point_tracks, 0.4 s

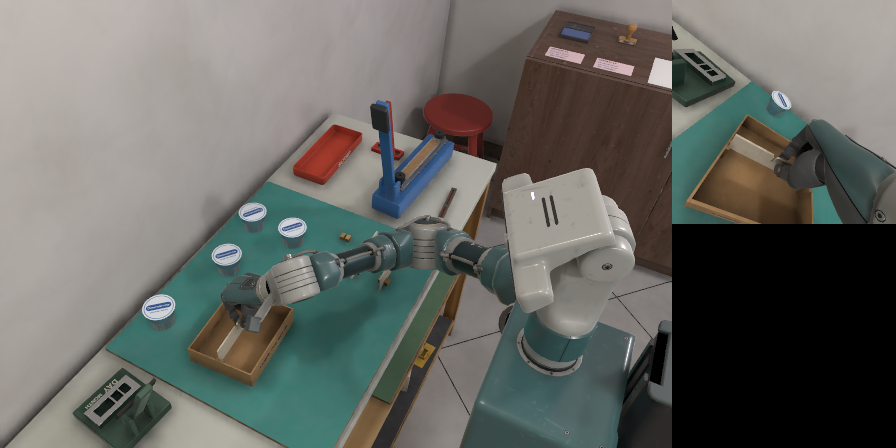R -189 194 1184, -11 68 73, -87 -42 26, 0, tips 15 40 124, 16 54 126, 6 44 67, -10 41 59, -21 40 54. Base. Camera 1838, 1 -72 -69
0: (239.8, 283.8, 1.097)
1: (244.2, 322.5, 1.181)
2: (235.9, 317.9, 1.186)
3: (0.015, 0.040, 0.124)
4: (0.016, 0.054, 0.126)
5: (0.006, 0.044, 0.067)
6: (-0.010, 0.041, 0.059)
7: (-0.021, 0.040, 0.054)
base: (0.000, 0.000, 0.000)

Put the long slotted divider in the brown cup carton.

0: (239.9, 285.3, 1.100)
1: (244.2, 323.8, 1.184)
2: (236.0, 319.2, 1.189)
3: (0.016, 0.046, 0.122)
4: (0.017, 0.047, 0.124)
6: (-0.010, 0.041, 0.060)
